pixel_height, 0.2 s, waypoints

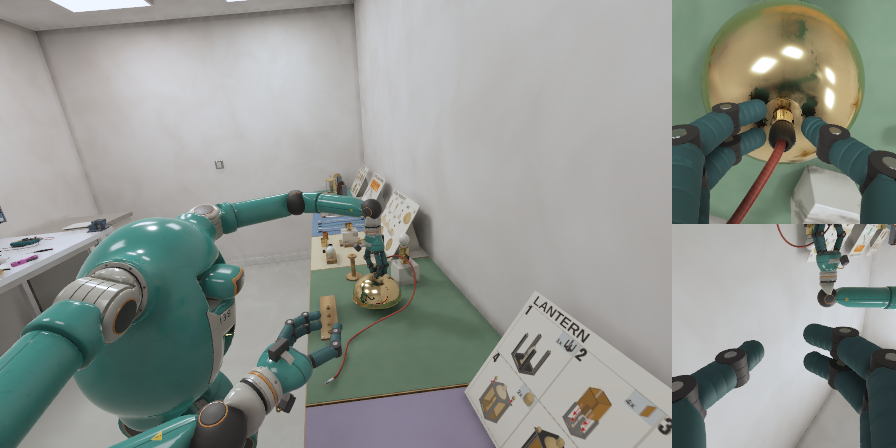R -54 345 473, 54 1 84, -84 -1 54, 28, tips 0 -23 146, 12 22 147, -12 22 147. L 95 506 986, 0 100 0, -48 0 88, 25, tips 0 21 145, 12 -20 147, -12 -21 147. Base. Camera 643, -3 30 95, 100 10 0

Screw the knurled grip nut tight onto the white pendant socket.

R324325298500500500501t500500500i500500500m500500500 L374271137500488500490t500496500i500505500m500504500
